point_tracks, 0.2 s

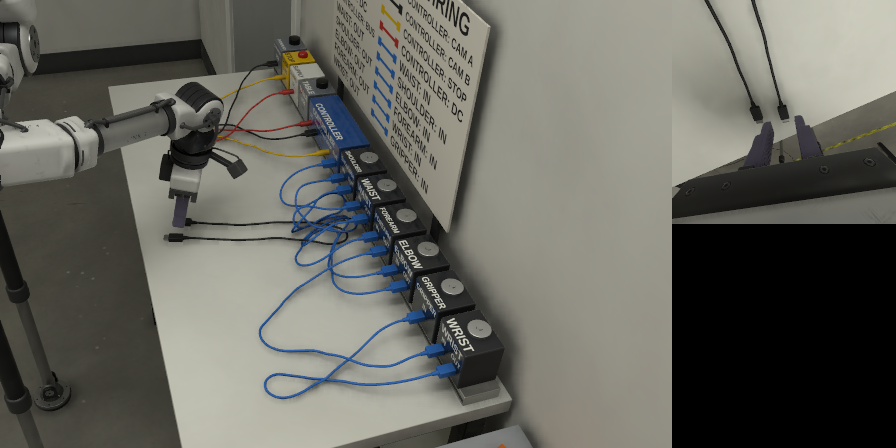R -278 -18 1308, -25 76 60, 5 63 -77, 30. Base. Camera 1696, 6 -77 -64
0: (188.5, 158.5, 1.235)
1: (181.3, 204.1, 1.327)
2: (178.0, 221.6, 1.288)
base: (0.000, 0.000, 0.000)

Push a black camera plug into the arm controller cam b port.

0: (187.7, 165.3, 1.244)
1: (180.7, 210.1, 1.336)
2: (177.3, 227.7, 1.297)
